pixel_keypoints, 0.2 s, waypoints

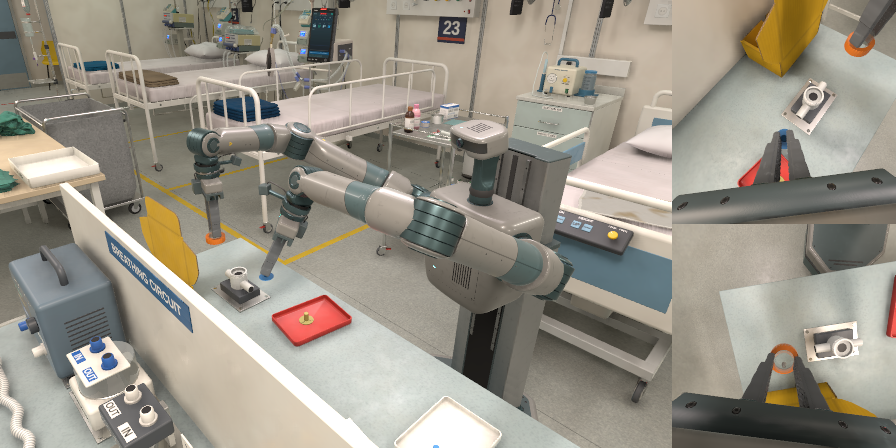R -350 17 1339, -1 90 44, 44 40 -80, 35. L -175 112 1171, -42 81 40, 2 -44 90, 11. Base. Camera 755, 1 -90 -44

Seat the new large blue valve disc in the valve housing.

R374450500377503497381512503 L430497530415547529412553536 B500500500
